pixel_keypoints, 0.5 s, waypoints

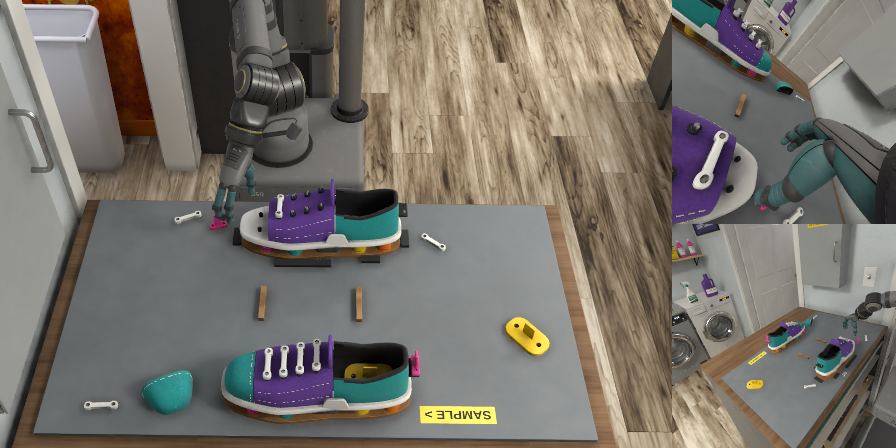R -173 -37 1407, 1 67 74, -48 65 -58, 64, tips 12 0 104, 18 77 105, 3 78 105. Base. Camera 1997, 1 -67 -75

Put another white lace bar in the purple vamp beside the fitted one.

R341408567370468552330482574t500500500i500500500m500501500 B500500500
